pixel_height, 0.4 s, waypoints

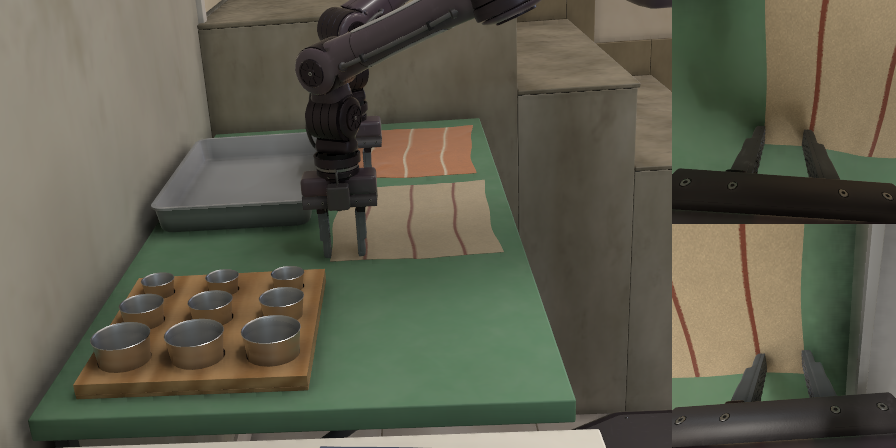R -9 540 1608, 0 100 0, -100 0 6, 39. L -30 540 1303, 0 100 0, 100 0 -6, 41. Base. Camera 556, -3 36 93, 100 8 0

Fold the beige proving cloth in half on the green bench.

R354182016 L344246017 B500500500
